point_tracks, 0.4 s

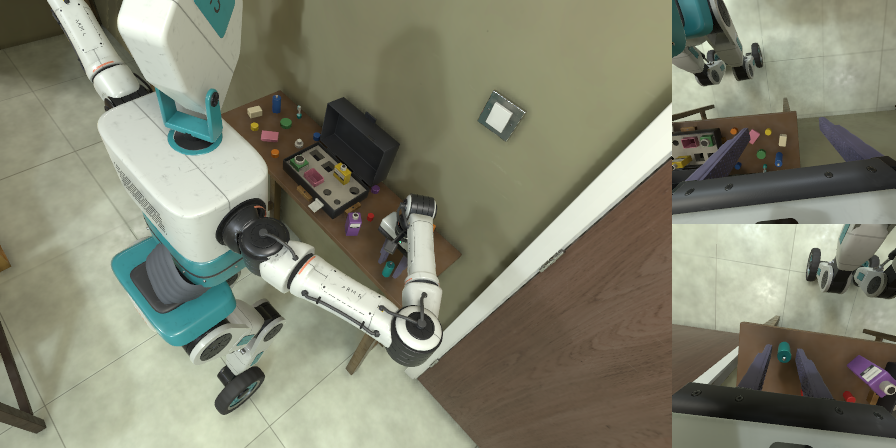R 147 114 1100, -14 57 81, -66 -67 35, 45. L -369 -478 1161, -14 57 81, -69 -64 33, 128. Base. Camera 980, 14 -57 -81
0: (401.2, 241.5, 1.002)
1: (397.6, 273.5, 1.088)
2: (380.8, 256.8, 1.111)
10: (200.7, 14.9, 1.063)
11: (191.3, 43.4, 1.185)
12: (221.6, 69.4, 1.136)
base: (0.000, 0.000, 0.000)

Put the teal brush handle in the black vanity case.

0: (401.4, 241.6, 1.002)
1: (392.5, 268.3, 1.095)
2: (386.2, 262.0, 1.104)
